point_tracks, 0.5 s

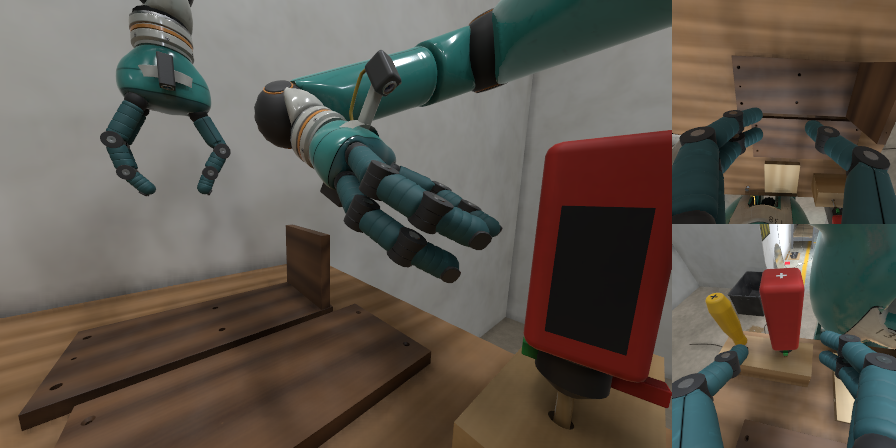R 89 4 154, 64 57 -51, -68 11 -73, 75, tips 0 -47 146, 12 45 147, -12 45 147. L -204 -53 286, 0 99 14, 82 -8 56, 44, tips 0 31 145, 12 -30 147, -12 -30 146. Base. Camera 202, 0 -99 -14
0: (347.1, 155.4, 0.215)
1: (478.3, 221.5, 0.189)
2: (440.8, 240.2, 0.119)
3: (0.000, -0.047, 0.146)
4: (0.012, 0.045, 0.147)
5: (-0.012, 0.045, 0.147)
10: (166.3, 80.5, 0.270)
11: (204.4, 182.4, 0.304)
12: (143.3, 181.0, 0.269)
13: (0.000, 0.031, 0.145)
14: (0.012, -0.030, 0.147)
15: (-0.012, -0.030, 0.146)
base: (0.000, 0.000, 0.000)

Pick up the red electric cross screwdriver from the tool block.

0: (384.5, 179.5, 0.189)
1: (542.4, 260.1, 0.163)
2: (541.7, 312.3, 0.094)
4: (0.012, 0.046, 0.147)
5: (-0.012, 0.046, 0.147)
10: (166.4, 80.4, 0.270)
11: (204.3, 182.3, 0.304)
12: (143.5, 180.9, 0.269)
15: (-0.012, -0.029, 0.146)
